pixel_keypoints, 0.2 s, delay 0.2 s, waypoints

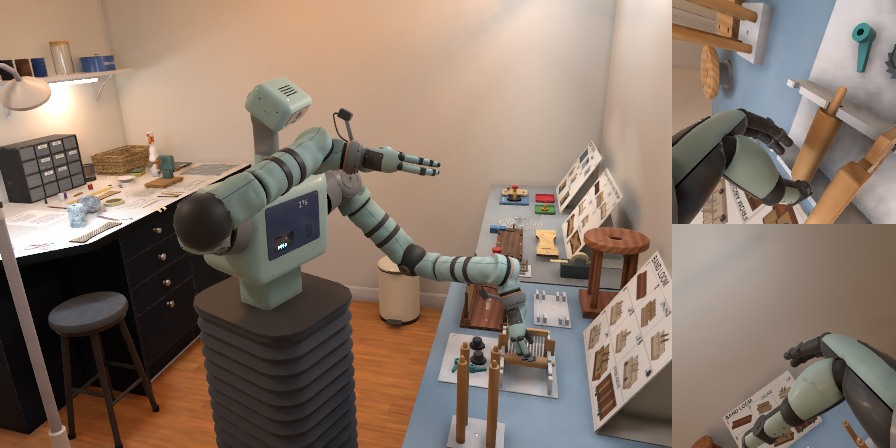R 160 -123 1044, 83 -1 55, 53 32 -79, 81, tips 13 -10 103, 18 89 104, 3 90 105. L 475 306 1305, 59 74 33, 29 -57 77, 42, tips 12 -12 104, 20 -66 106, 5 -67 106. Base. Camera 818, -6 -94 -33

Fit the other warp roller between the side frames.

R532399500564397500597414500 L668652508691691503690712512t500493501i500508500m500509500 B500500500
